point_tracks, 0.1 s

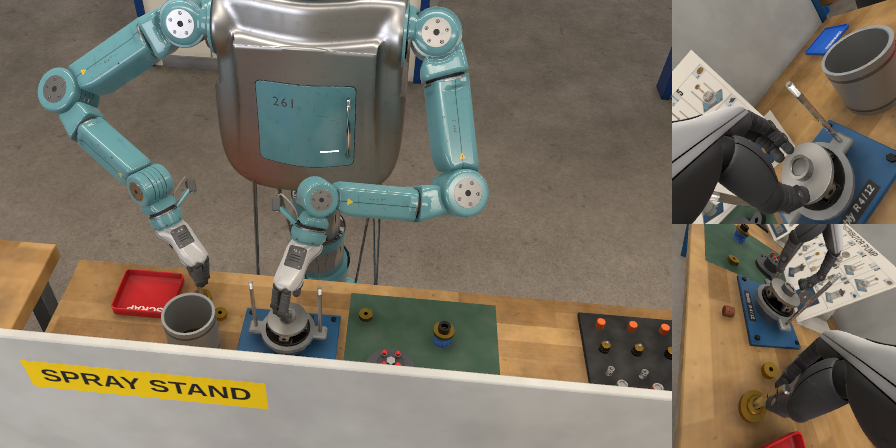R -287 112 1459, -1 70 71, 63 56 -54, 1, tips 15 36 125, 15 61 125, 6 43 74. L -88 151 1359, -1 70 71, 36 -66 66, 42, tips 15 -18 124, 24 -75 126, 6 -75 125. Base. Camera 1190, 1 -70 -71
0: (188.8, 237.2, 1.373)
1: (194.2, 273.8, 1.465)
2: (199.6, 280.0, 1.453)
3: (0.015, 0.036, 0.125)
4: (0.015, 0.061, 0.125)
5: (0.006, 0.043, 0.074)
10: (287.2, 259.9, 1.274)
11: (295.7, 289.7, 1.380)
12: (282.8, 313.1, 1.339)
13: (0.015, -0.018, 0.124)
14: (0.024, -0.075, 0.126)
15: (0.006, -0.075, 0.125)
base: (0.000, 0.000, 0.000)

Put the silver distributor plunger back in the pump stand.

0: (188.8, 237.1, 1.373)
1: (194.4, 274.0, 1.464)
2: (199.4, 279.7, 1.453)
3: (0.015, 0.040, 0.125)
4: (0.016, 0.057, 0.125)
10: (298.0, 243.6, 1.297)
11: (306.6, 272.2, 1.406)
12: (292.2, 298.5, 1.359)
13: (0.015, -0.013, 0.125)
14: (0.024, -0.080, 0.126)
15: (0.006, -0.080, 0.125)
